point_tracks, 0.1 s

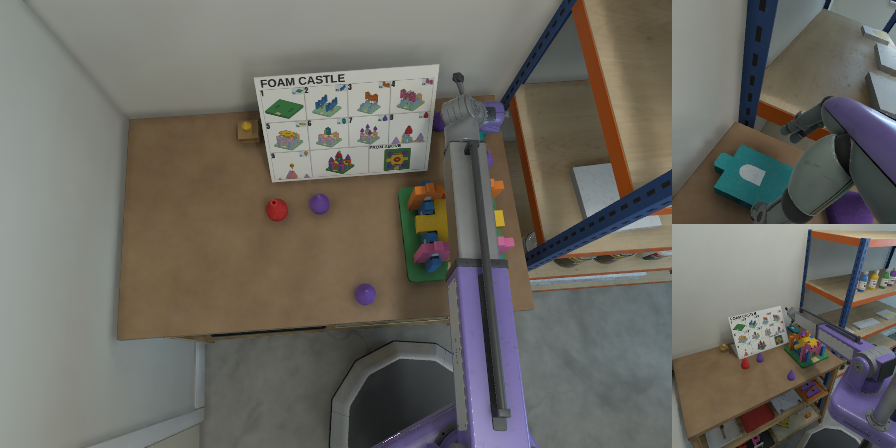R 380 -289 1241, -2 -10 99, 100 -7 2, 78, tips 15 1 122, 24 93 122, 6 94 123, -9 31 79, -18 32 70. Base. Camera 2004, 0 -28 -96
0: (495.1, 106.8, 1.121)
1: (460.3, 114.8, 1.240)
2: (496.9, 112.3, 1.242)
3: (0.015, 0.001, 0.122)
4: (0.024, 0.093, 0.122)
5: (0.006, 0.094, 0.123)
6: (-0.009, 0.031, 0.079)
7: (-0.018, 0.032, 0.070)
base: (0.000, 0.000, 0.000)

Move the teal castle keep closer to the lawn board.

0: (494.5, 107.8, 1.126)
1: (459.9, 115.7, 1.244)
2: (496.2, 113.2, 1.246)
6: (-0.009, 0.031, 0.078)
7: (-0.017, 0.033, 0.071)
